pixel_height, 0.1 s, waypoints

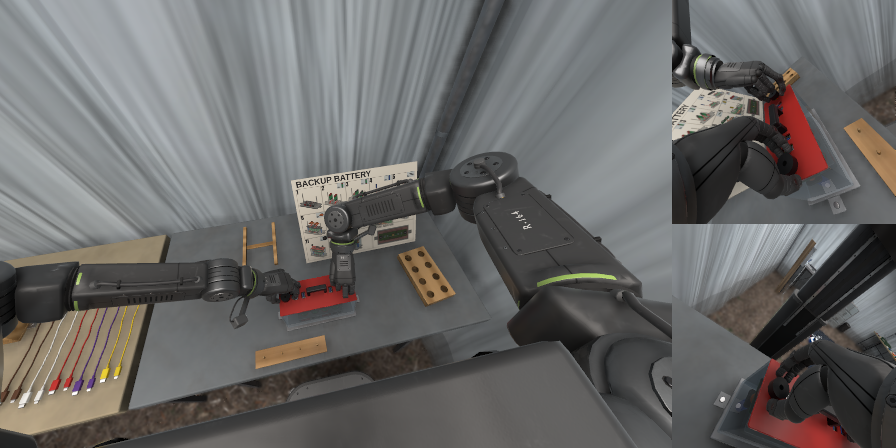R 31 610 256, 0 100 0, 3 0 -100, 29, tips 12 19 104, 20 60 106, 5 60 105, -8 34 55, -18 33 50. L -134 611 219, 0 100 0, -91 0 -41, 29, tips 13 -19 104, 20 -60 105, 5 -60 106, -9 -34 55, -18 -32 50. Base. Camera 753, 0 80 61, 100 0 0

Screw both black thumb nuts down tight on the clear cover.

R346283143500461500501t500501500i500500500m499500500r500500499l500500500 L284296142501462500499t500499500i500500500m500500500r500501500l501500499 B500500501
